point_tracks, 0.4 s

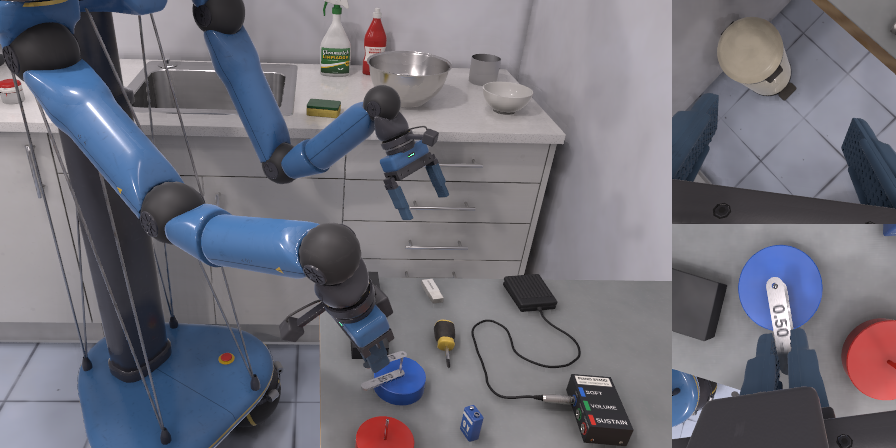R 57 194 858, 29 71 64, 48 48 -74, 12. L 185 -45 1230, 42 88 22, -78 47 -41, 94. Camera 1545, 4 -85 -52
0: (351.9, 305.1, 0.780)
1: (368.3, 349.0, 0.869)
2: (379.7, 363.0, 0.846)
10: (400.9, 149.7, 1.204)
11: (403.3, 214.4, 1.207)
12: (442.6, 189.6, 1.254)

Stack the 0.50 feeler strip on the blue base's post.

0: (351.5, 309.5, 0.784)
1: (369.9, 355.3, 0.869)
2: (377.0, 364.2, 0.854)
10: (400.9, 149.7, 1.204)
11: (403.3, 214.4, 1.207)
12: (442.6, 189.6, 1.253)
